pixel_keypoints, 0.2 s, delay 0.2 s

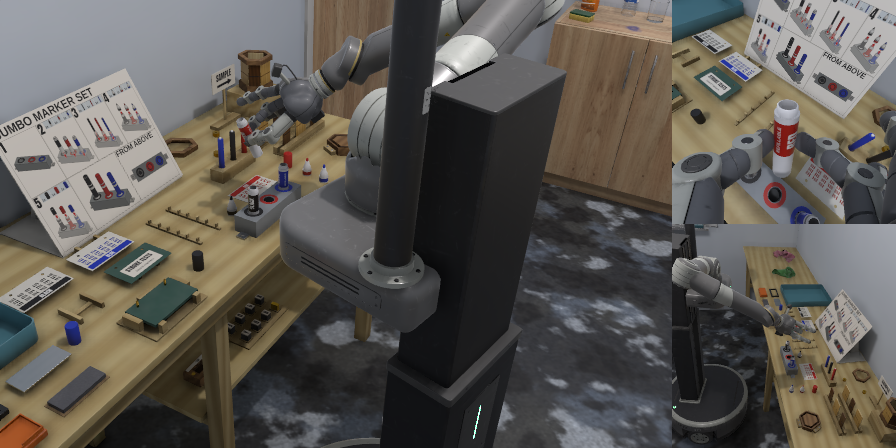R -184 -202 1560, -81 51 28, -14 -63 76, 19, tips 0 -21 176, 30 103 172, 0 21 178, -30 103 172. Camera 1717, 4 -84 -55

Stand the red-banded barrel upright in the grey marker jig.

R466324531424373514421365506t500505498i500500500m500493497r500500500
